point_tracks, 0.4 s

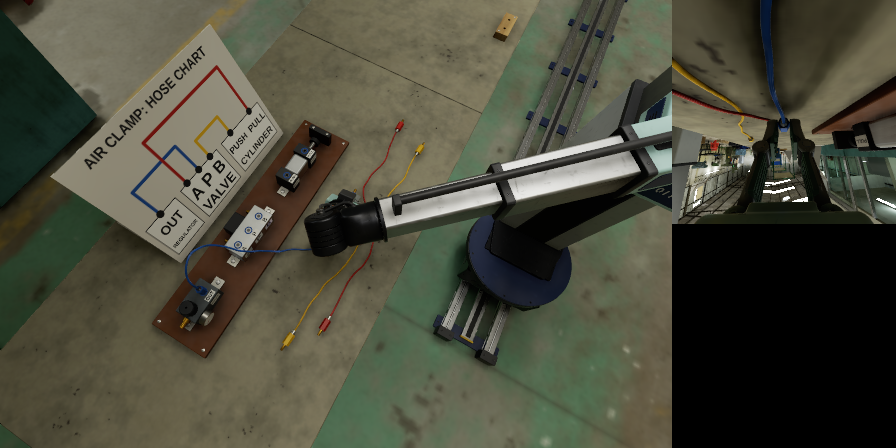R 35 -60 842, 23 -33 91, -91 -40 9, 15. Base. Camera 793, 4 -36 -93
0: (338.4, 213.4, 0.732)
1: (356.1, 200.9, 0.840)
2: (343.0, 195.3, 0.843)
base: (0.000, 0.000, 0.000)

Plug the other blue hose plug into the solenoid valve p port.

0: (329.3, 207.2, 0.669)
1: (342.1, 201.3, 0.785)
2: (335.1, 196.0, 0.785)
